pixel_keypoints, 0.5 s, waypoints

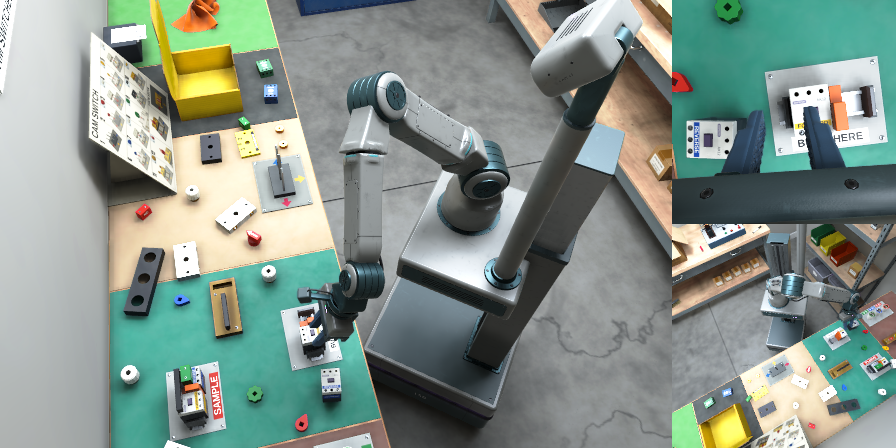R -41 236 1218, -41 58 70, -18 -81 56, 31. Base. Camera 1263, 0 -57 -82

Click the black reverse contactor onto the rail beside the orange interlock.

R515685468493751462489686483 B500500500
